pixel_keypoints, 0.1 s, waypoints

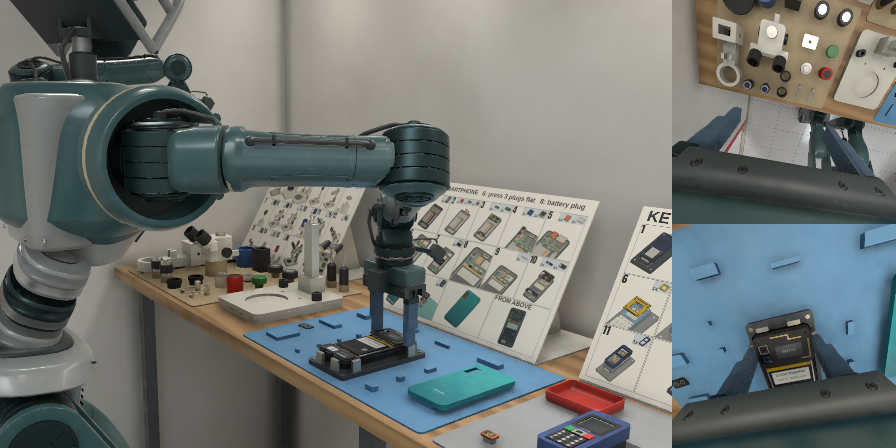R 97 184 1156, 0 99 17, 59 14 -80, 73. L -358 -144 1549, -1 99 17, 60 14 -79, 110. Base. Camera 415, 1 -99 -17

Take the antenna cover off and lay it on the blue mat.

R558551499539643497572664501 L343326500 B500500501
